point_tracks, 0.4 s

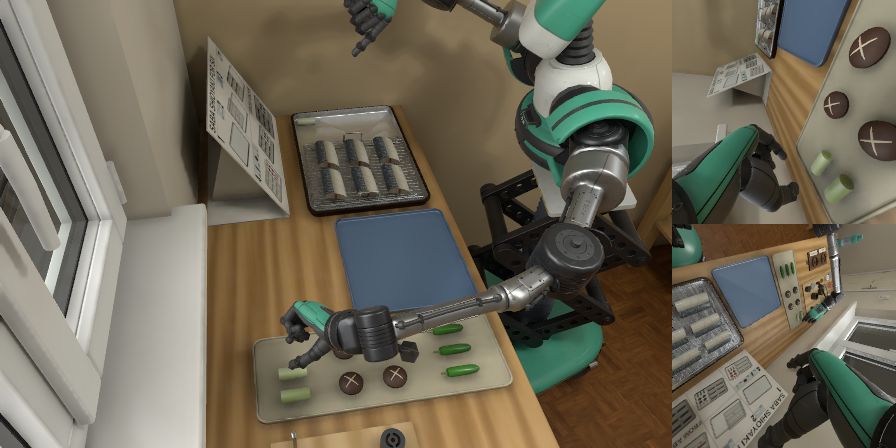R 33 -389 1075, -69 32 65, 12 94 -33, 72, tips 15 -12 123, 15 105 124, 6 43 74, -10 40 66, -21 40 59. L -72 215 932, -63 64 43, 16 66 -74, 21, tips 15 -21 124, 15 -72 125, 6 -43 74, -9 -40 66, -21 -39 60. Base. Camera 890, 0 -72 -70
0: (398.1, -10.9, 0.997)
1: (348.7, 7.0, 1.090)
2: (354.9, 44.9, 1.060)
3: (0.015, -0.012, 0.123)
4: (0.015, 0.105, 0.124)
5: (0.006, 0.043, 0.074)
6: (-0.010, 0.040, 0.066)
7: (-0.021, 0.040, 0.059)
10: (337.2, 308.6, 0.880)
11: (293.8, 359.0, 0.917)
12: (291.3, 339.0, 0.947)
13: (0.015, -0.021, 0.124)
14: (0.015, -0.072, 0.125)
15: (0.006, -0.043, 0.074)
16: (-0.009, -0.040, 0.066)
17: (-0.021, -0.039, 0.060)
base: (0.000, 0.000, 0.000)

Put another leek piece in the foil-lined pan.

0: (397.9, -10.8, 0.997)
1: (348.6, 7.0, 1.091)
2: (354.8, 45.0, 1.061)
10: (337.2, 318.8, 0.898)
11: (295.0, 368.4, 0.934)
12: (292.5, 348.3, 0.965)
13: (0.015, -0.022, 0.124)
14: (0.014, -0.073, 0.126)
15: (0.006, -0.044, 0.074)
17: (-0.021, -0.039, 0.059)
